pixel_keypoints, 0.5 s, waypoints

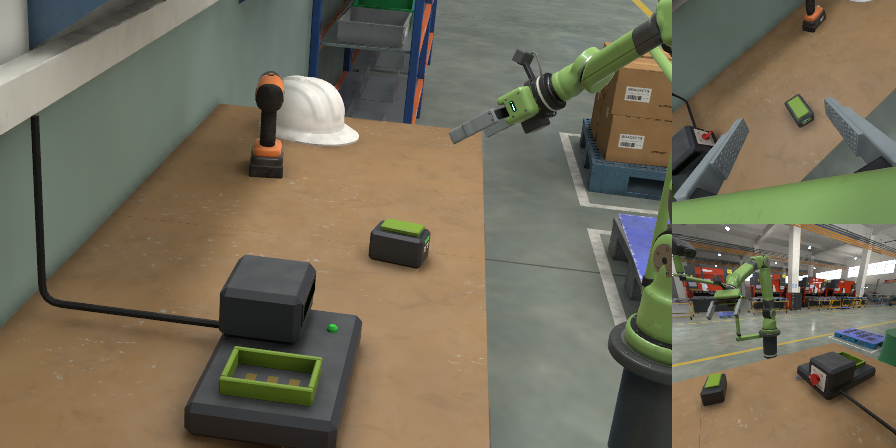R 238 -158 1675, -70 35 62, 61 -17 78, 104. Camera 744, 7 -92 -37

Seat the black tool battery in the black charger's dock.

R627419589570492574589461577
